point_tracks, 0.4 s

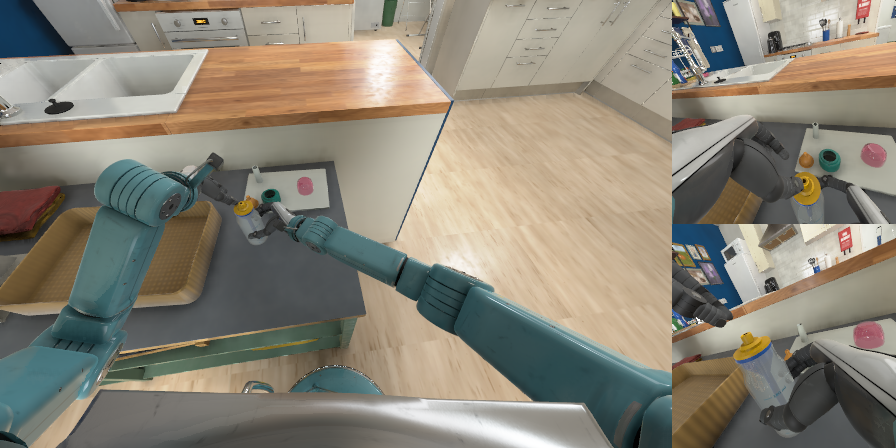R -223 3 615, -89 35 30, -11 -80 59, 50, tips 16 13 124, 22 78 125, 5 79 125. L -249 -67 511, 34 23 91, 71 57 -41, 19, tips 15 -23 125, 15 -70 126, 7 -43 72. Base. Camera 561, 0 -58 -81
0: (289.7, 208.0, 0.578)
1: (252.2, 234.7, 0.594)
2: (254.9, 214.2, 0.636)
3: (0.016, 0.013, 0.124)
4: (0.022, 0.078, 0.125)
5: (0.005, 0.079, 0.125)
10: (173.7, 170.5, 0.402)
11: (230.4, 198.3, 0.503)
12: (221.7, 189.5, 0.519)
13: (0.015, -0.023, 0.125)
14: (0.015, -0.070, 0.126)
15: (0.007, -0.043, 0.072)
base: (0.000, 0.000, 0.000)

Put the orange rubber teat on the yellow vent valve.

0: (289.8, 208.1, 0.580)
1: (252.7, 232.5, 0.600)
2: (254.9, 216.5, 0.633)
3: (0.020, 0.060, 0.108)
4: (0.020, 0.046, 0.116)
5: (0.005, 0.061, 0.120)
10: (178.9, 162.8, 0.474)
11: (229.4, 188.5, 0.571)
12: (223.1, 180.3, 0.589)
13: (0.015, -0.022, 0.125)
15: (0.006, -0.043, 0.074)
